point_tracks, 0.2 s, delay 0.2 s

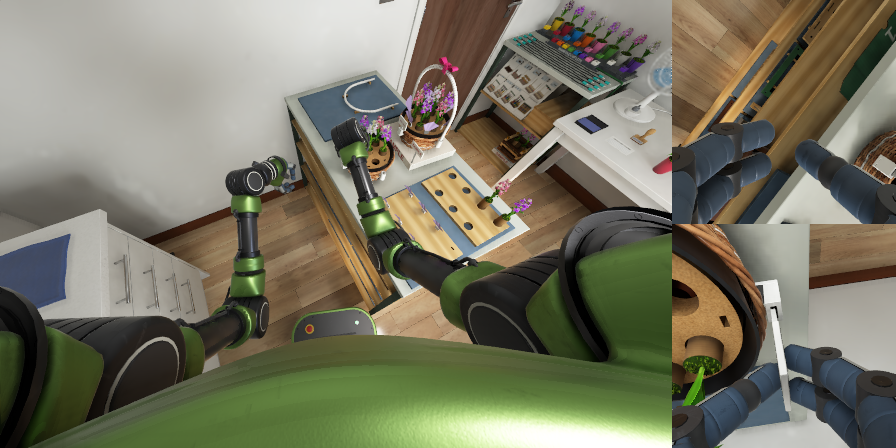R 33 -281 866, -28 -2 96, -90 35 -26, 0, tips 0 -9 145, 12 7 147, -12 8 146. L -163 -153 806, 20 9 98, 43 -90 -1, 13, tips 0 16 145, 12 -14 146, -12 -15 146. Base. Camera 804, 0 -45 -89
0: (355.1, 140.0, 0.751)
1: (346.0, 149.7, 0.868)
2: (341.3, 151.1, 0.863)
3: (0.000, -0.009, 0.145)
4: (0.012, 0.007, 0.147)
5: (-0.012, 0.008, 0.146)
10: (274.3, 169.8, 0.689)
11: (291.7, 176.2, 0.806)
12: (287.8, 184.6, 0.806)
13: (0.000, 0.016, 0.145)
14: (0.012, -0.014, 0.146)
15: (-0.012, -0.015, 0.146)
base: (0.000, 0.000, 0.000)

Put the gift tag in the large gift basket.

0: (354.6, 140.1, 0.753)
1: (345.6, 149.7, 0.870)
2: (341.0, 151.1, 0.865)
3: (0.000, -0.001, 0.142)
4: (0.012, 0.000, 0.144)
5: (-0.012, 0.001, 0.144)
10: (274.3, 169.8, 0.689)
11: (291.7, 176.1, 0.806)
12: (287.7, 184.7, 0.806)
14: (0.012, -0.015, 0.146)
